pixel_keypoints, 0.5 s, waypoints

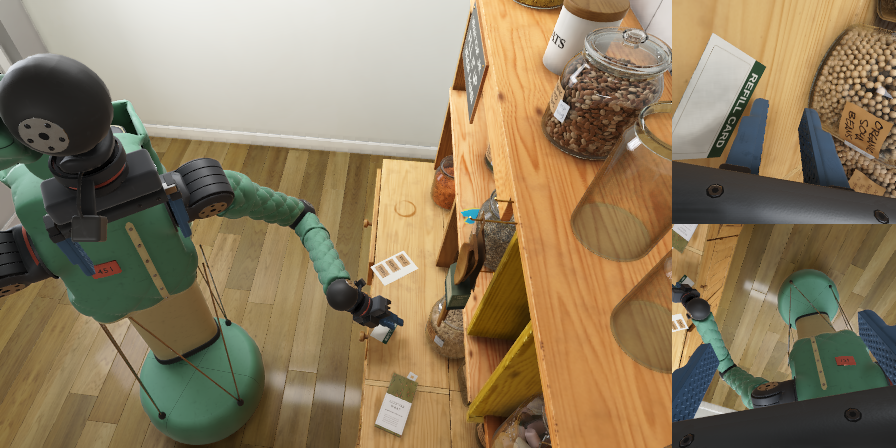R -249 26 569, 0 63 78, -87 38 -31, 110. L 175 294 1346, 76 48 44, 64 -42 -65, 26. Camera 2125, 0 -63 -78

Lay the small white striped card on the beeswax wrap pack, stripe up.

R264428500352500500248561500 L527627509
